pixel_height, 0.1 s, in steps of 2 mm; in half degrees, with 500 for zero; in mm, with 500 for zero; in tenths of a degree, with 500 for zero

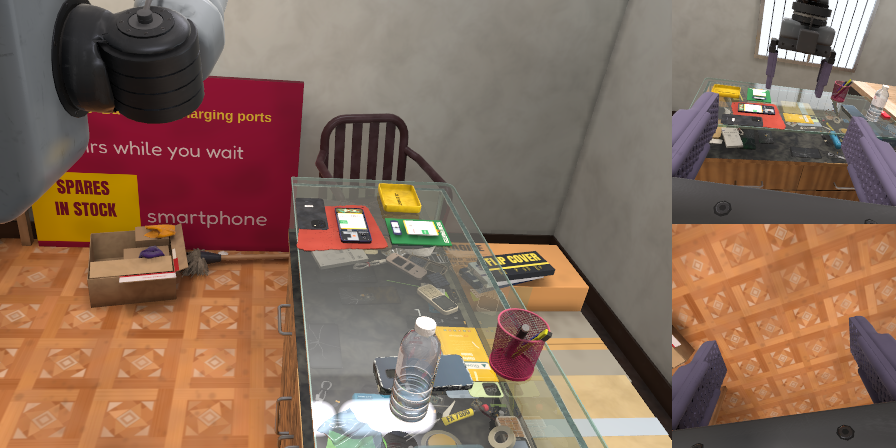R -318 465 1244, 0 100 0, -4 0 -100, 94. L -602 395 1294, 100 0 -5, -5 0 -100, 94. Base. Camera 1723, 5 50 87, 100 -9 0

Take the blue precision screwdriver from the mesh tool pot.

R188113626500500500500 L035055664500500500500 B500500500
